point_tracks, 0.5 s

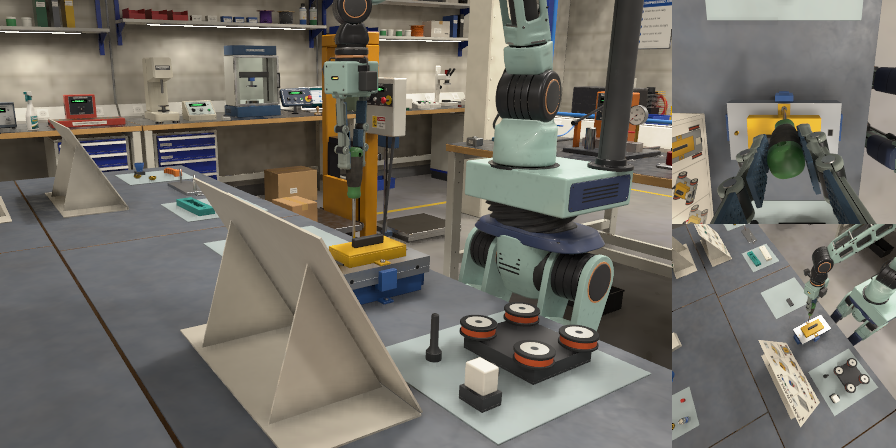R 31 -133 1193, 1 97 25, 67 -19 71, 31. Base. Camera 442, 0 -97 -26
0: (350.7, 93.7, 1.163)
1: (342.2, 157.1, 1.175)
2: (359.1, 154.3, 1.211)
base: (0.000, 0.000, 0.000)

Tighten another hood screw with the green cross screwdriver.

0: (353.7, 94.3, 1.163)
1: (349.0, 156.1, 1.196)
2: (358.8, 156.4, 1.191)
